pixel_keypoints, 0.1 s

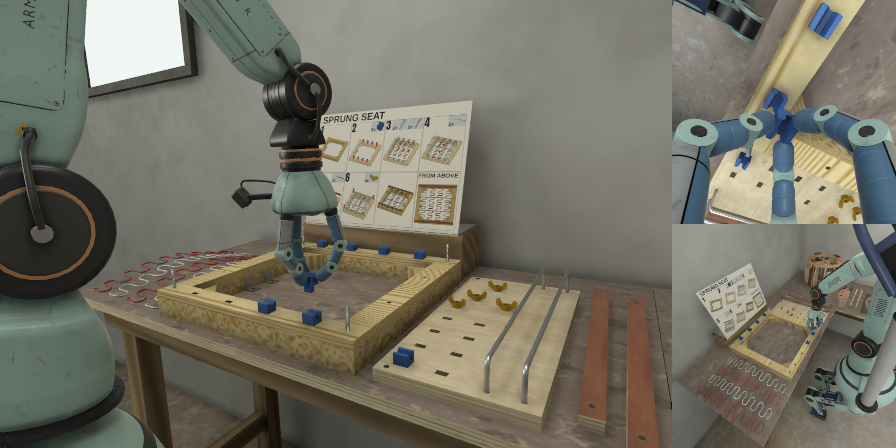R -40 71 612, 5 98 17, 56 -17 81, 19, tips 0 -16 145, 16 8 145, -16 9 145. Base. Camera 283, -4 -98 -18

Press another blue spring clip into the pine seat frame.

R436448549436567559448561538t500511494i483493491m517491491 B500500500
